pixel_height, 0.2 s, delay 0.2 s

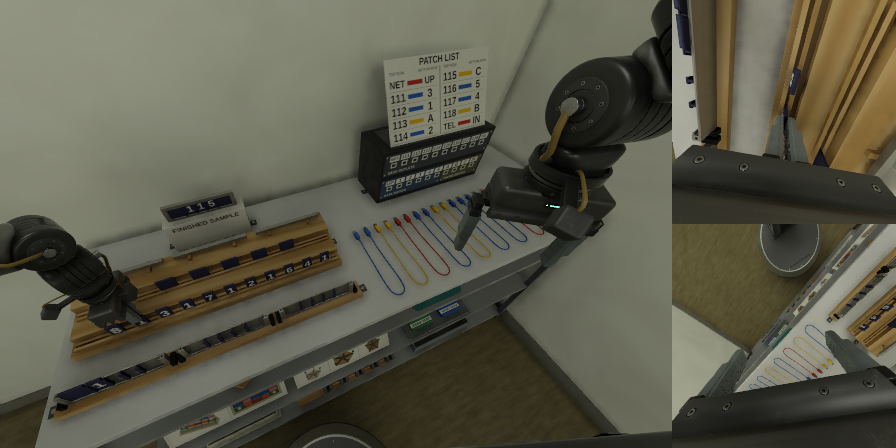R 244 304 236, 0 100 0, -97 0 24, 110. L -499 633 280, 0 100 0, -40 0 92, 4. Camera 710, 0 73 68, 100 0 0

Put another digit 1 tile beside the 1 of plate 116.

L130313091500500500496
